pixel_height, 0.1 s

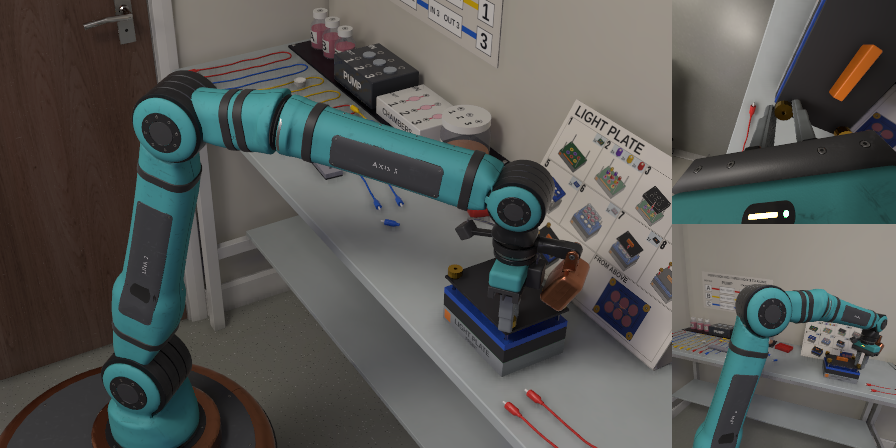R 250 998 1213, 0 100 0, 40 0 92, 24. Base. Camera 1110, -1 56 83, 100 2 0

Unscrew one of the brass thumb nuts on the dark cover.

R507317112500437500476 B500500500
